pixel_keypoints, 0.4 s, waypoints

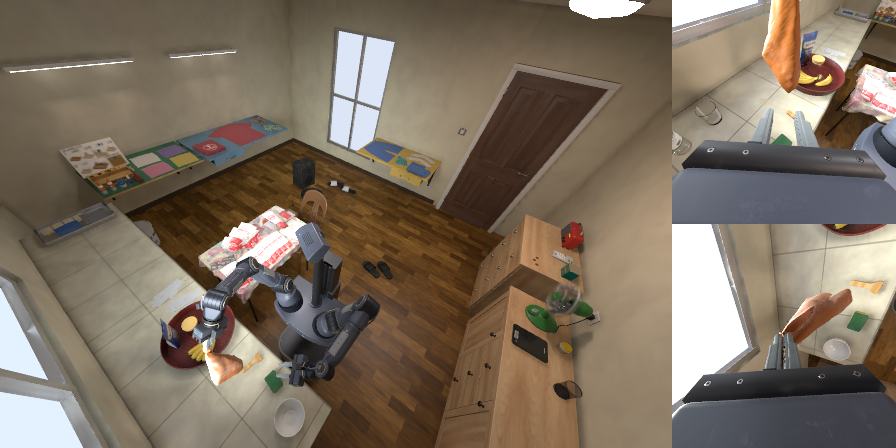R -506 486 881, -28 93 24, 42 -10 90, 2. L -249 657 1007, -91 23 35, 9 -71 70, 30. Base. Camera 1563, 10 -70 -71

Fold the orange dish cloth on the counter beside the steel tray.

R376645499370684506372681494 L467716499446706499443726499 B500500500
